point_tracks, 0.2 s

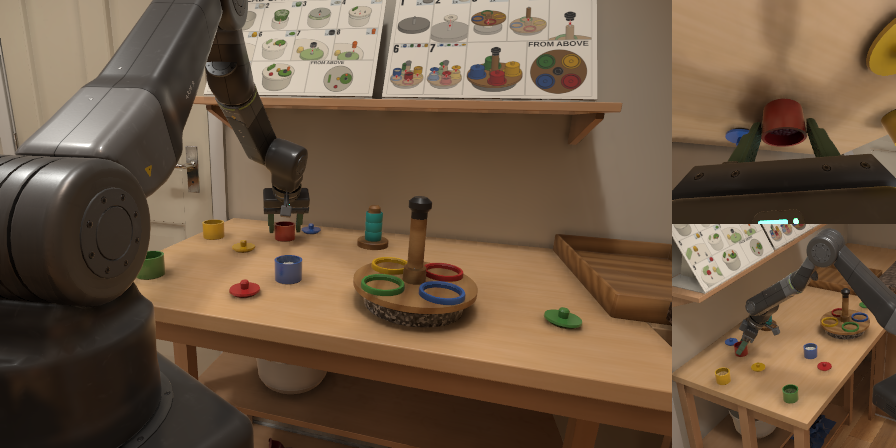R -135 9 1045, -12 69 72, -98 2 -19, 59. Base. Camera 1168, 3 -97 -25
0: (285.5, 192.7, 0.959)
1: (298.8, 225.9, 1.053)
2: (268.8, 226.7, 1.038)
base: (0.000, 0.000, 0.000)

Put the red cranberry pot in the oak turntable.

0: (285.5, 192.8, 0.959)
1: (295.7, 226.0, 1.051)
2: (272.0, 226.6, 1.039)
base: (0.000, 0.000, -0.001)
